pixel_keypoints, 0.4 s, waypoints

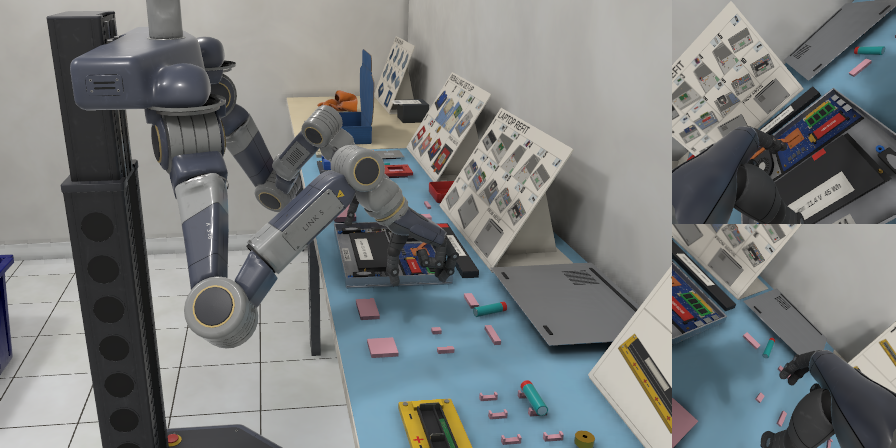R 141 89 1174, 2 93 36, 96 -11 25, 68, tips 15 5 124, 24 89 125, 6 88 125, -10 40 66, -22 39 59. L 83 -10 1502, -1 93 37, -100 2 -7, 95, tips 15 9 124, 23 -98 127, 6 -103 125, -10 -40 66, -21 -39 59. Base. Camera 620, 0 -93 -36

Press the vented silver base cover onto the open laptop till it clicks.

R587480499559583499608574500t500500500i500500500m500500500r500500500l500500500 L541416499512495499566493500t500500500i500496499m500501500l501501500 B567467500
